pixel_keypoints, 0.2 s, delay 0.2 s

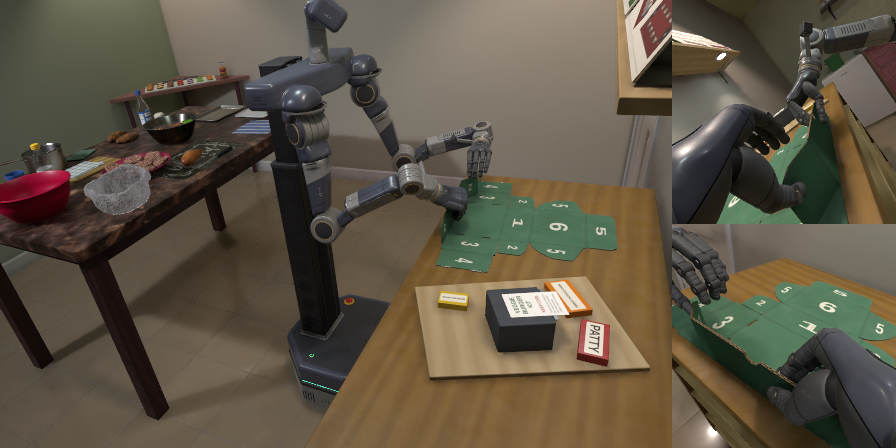R 366 -46 1456, 24 49 84, 97 -11 -21, 0, tips 20 36 123, 21 48 125, 5 45 123, -11 42 119, -28 49 110. L 454 -156 1569, -14 97 -19, 32 22 92, 50, tips 16 -14 124, 21 -79 125, 4 -80 125, -12 -80 122, -27 -82 109. Base. Camera 752, -11 -87 -48

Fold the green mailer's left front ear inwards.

R615448505613481505620480505t501535480i497479489m500493496r500500500l500500500 L642383483640438480639430485t498500500i500500500m500500500r500500500l500500500
